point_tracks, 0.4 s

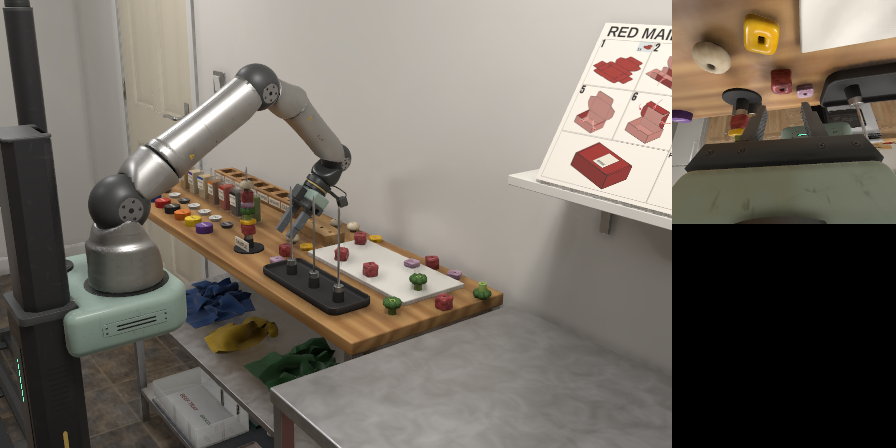R -125 16 1824, -56 82 -6, 50 28 -82, 49. Base. Camera 1532, 0 -95 -31
0: (312.3, 190.4, 1.832)
1: (279.5, 225.7, 1.852)
2: (291.5, 233.4, 1.796)
base: (0.000, 0.000, 0.000)

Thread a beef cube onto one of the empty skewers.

0: (312.5, 198.3, 1.837)
1: (279.8, 233.3, 1.859)
2: (291.5, 241.3, 1.802)
